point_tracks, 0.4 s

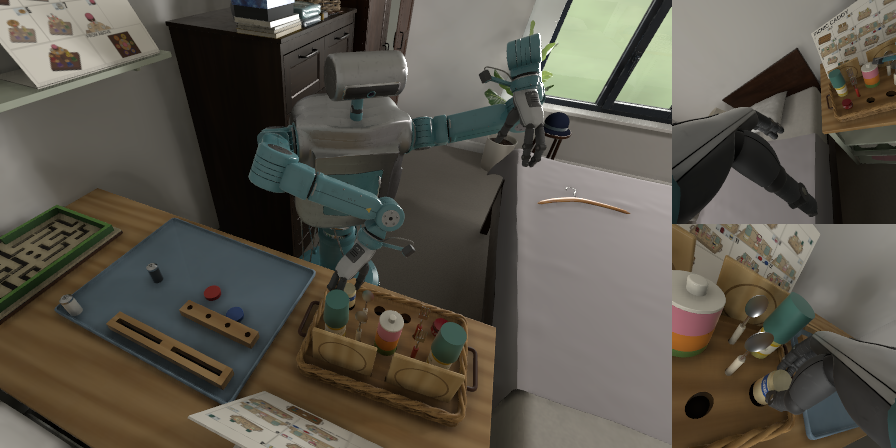R 35 167 839, -4 75 66, -83 35 -44, 33, tips 16 24 124, 20 70 125, 4 72 125. L 442 -186 822, -4 75 66, -23 -65 72, 96, tips 15 12 123, 21 -106 124, 4 -106 125. Base. Camera 778, 4 -75 -66
0: (351.9, 256.4, 0.760)
1: (356.8, 284.3, 0.851)
2: (340.1, 293.3, 0.827)
3: (0.016, 0.024, 0.124)
4: (0.020, 0.070, 0.125)
5: (0.004, 0.072, 0.125)
10: (533.2, 100.9, 0.743)
11: (498.3, 137.9, 0.864)
12: (527.1, 160.6, 0.781)
13: (0.015, 0.012, 0.123)
14: (0.021, -0.106, 0.124)
15: (0.004, -0.106, 0.125)
base: (0.000, 0.000, 0.000)

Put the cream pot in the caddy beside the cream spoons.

0: (350.9, 261.7, 0.771)
1: (353.2, 290.0, 0.858)
2: (342.0, 296.1, 0.843)
3: (0.017, 0.038, 0.121)
4: (0.021, 0.061, 0.124)
5: (0.004, 0.067, 0.124)
10: (533.3, 100.8, 0.743)
11: (498.5, 137.8, 0.864)
12: (527.3, 160.6, 0.780)
